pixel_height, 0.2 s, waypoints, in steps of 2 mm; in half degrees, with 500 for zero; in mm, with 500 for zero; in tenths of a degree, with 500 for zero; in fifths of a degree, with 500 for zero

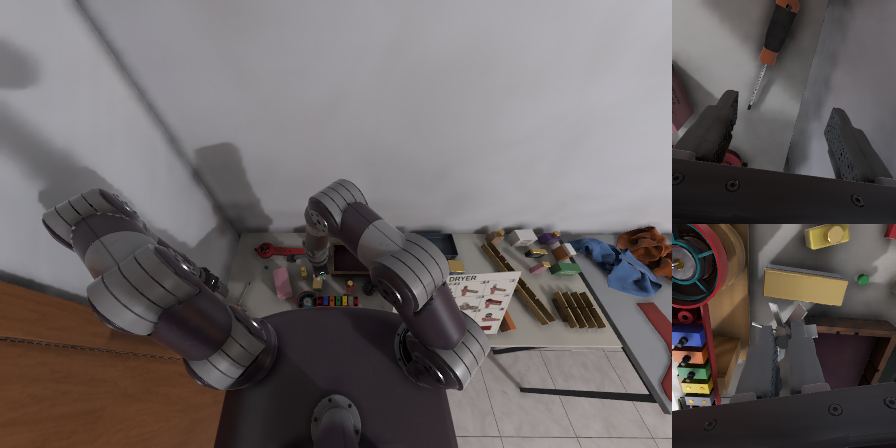R -58 814 332, 0 100 2, -26 -2 96, 14. L -426 790 244, 0 100 0, -100 0 0, 78. Base. Head 0 56. Camera 1738, 0 83 56, 100 0 0

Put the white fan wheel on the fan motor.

R311283466499500501496 L212292474 B500500500
